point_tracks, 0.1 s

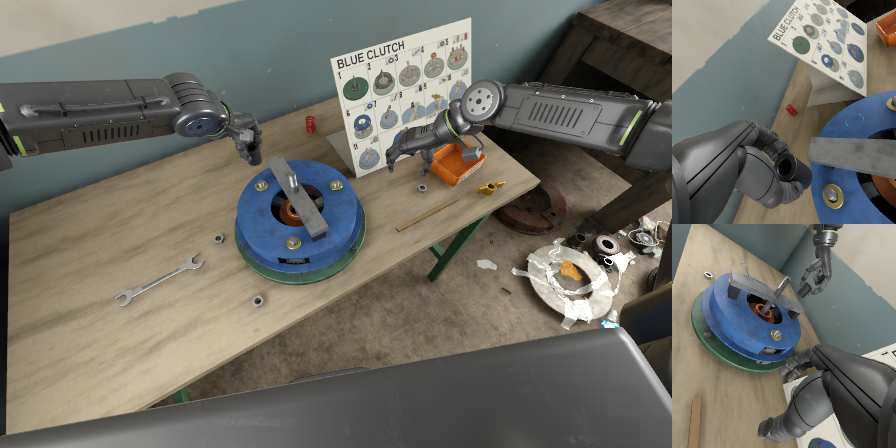R 159 -122 646, 0 52 85, -97 -22 14, 56, tips 12 4 105, 20 74 106, 5 73 105, -9 34 56, -19 34 49. L -182 -158 627, 1 53 85, -23 83 -52, 25, tips 13 -20 104, 20 -58 105, 5 -56 105, -9 -34 48, -18 -34 43. Base. Camera 1454, 0 -52 -85
0: (420.1, 124.2, 0.544)
1: (423.9, 171.5, 0.641)
2: (389.6, 164.7, 0.651)
3: (0.012, 0.004, 0.105)
4: (0.020, 0.074, 0.106)
5: (0.005, 0.073, 0.105)
6: (-0.009, 0.034, 0.056)
7: (-0.019, 0.034, 0.049)
10: (233.6, 100.1, 0.525)
11: (246.4, 157.0, 0.615)
12: (254.3, 142.5, 0.638)
13: (0.013, -0.020, 0.104)
14: (0.020, -0.058, 0.105)
15: (0.005, -0.056, 0.105)
16: (-0.009, -0.034, 0.048)
17: (-0.018, -0.034, 0.043)
base: (0.000, 0.000, 0.000)

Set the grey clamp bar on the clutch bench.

0: (388.6, 119.6, 0.519)
1: (397.6, 166.9, 0.620)
2: (361.9, 165.2, 0.622)
3: (0.012, 0.005, 0.105)
4: (0.020, 0.073, 0.106)
5: (0.005, 0.074, 0.106)
7: (-0.018, 0.034, 0.049)
10: (226.6, 115.8, 0.585)
11: (240.3, 162.9, 0.680)
12: (245.2, 153.8, 0.695)
13: (0.014, -0.035, 0.100)
14: (0.019, -0.049, 0.103)
15: (0.005, -0.049, 0.102)
16: (-0.009, -0.035, 0.048)
